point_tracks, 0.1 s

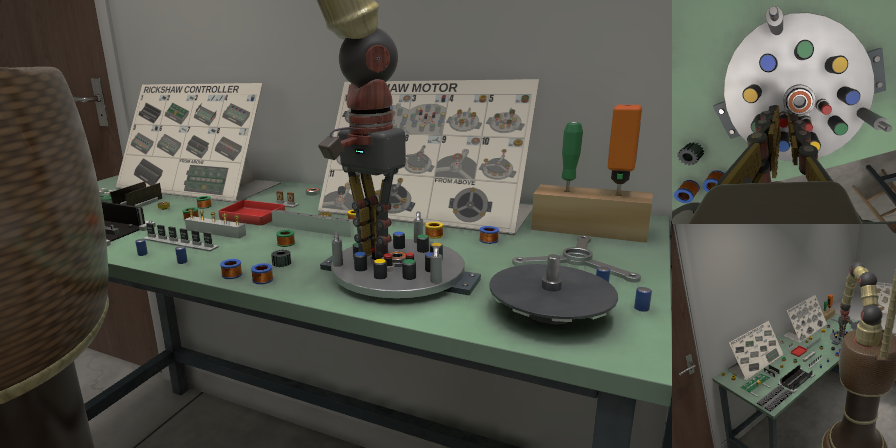R 62 31 855, 6 95 32, 70 19 -69, 10. Base. Camera 361, -5 -95 -32
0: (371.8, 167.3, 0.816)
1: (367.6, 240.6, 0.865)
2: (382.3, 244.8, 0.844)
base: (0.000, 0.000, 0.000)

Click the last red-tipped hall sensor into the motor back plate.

0: (372.1, 165.8, 0.816)
1: (364.2, 238.4, 0.870)
2: (386.2, 244.6, 0.838)
